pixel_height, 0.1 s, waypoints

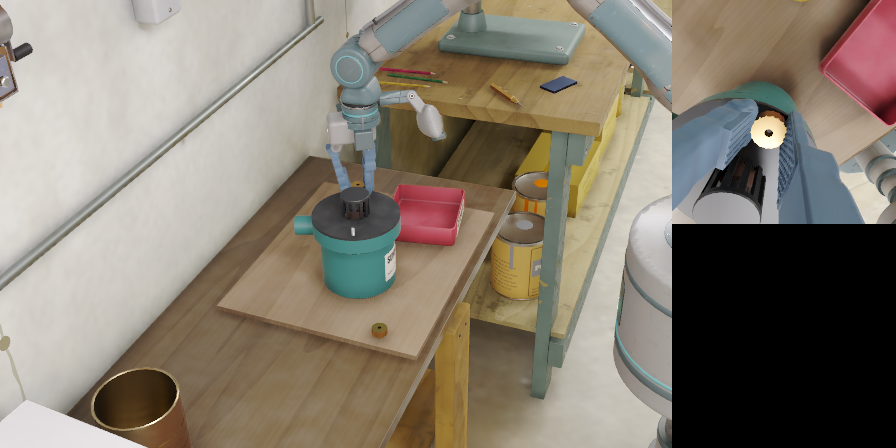R -1 846 1400, 0 100 0, 99 0 10, 23. Base. Camera 1017, -4 55 83, 100 6 0

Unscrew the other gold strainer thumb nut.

R361182174500410500477 B500500500
